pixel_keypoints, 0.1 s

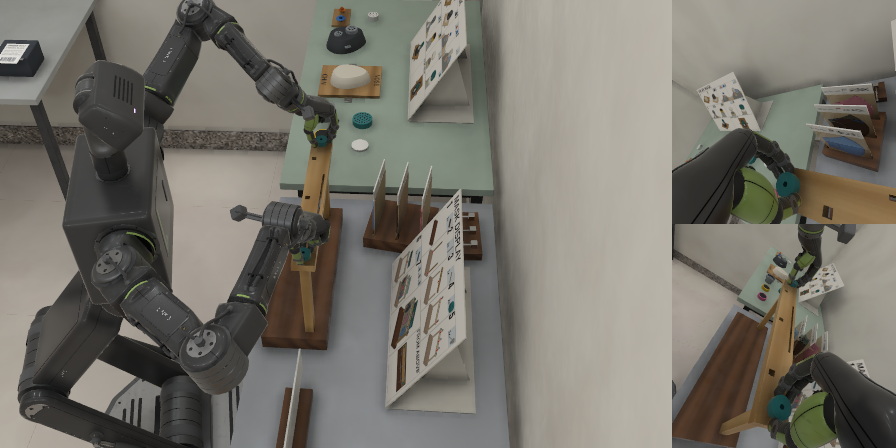R -67 59 1663, 4 71 70, 33 -67 66, 21, tips 15 28 124, 23 65 125, 6 64 125, -10 40 60, -21 40 54. L -35 -202 1922, 3 70 71, -81 44 -39, 21, tips 16 -29 124, 24 -64 125, 6 -66 125, -10 -41 60, -21 -40 55. Base. Camera 1508, -4 -71 -71

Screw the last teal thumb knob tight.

R463479500462546505471536496t502515496i499494498m500493497r500501497l500501498 L482312500480374503491371497t499487496i499507498m500506498r500499497l500500499 B500500500
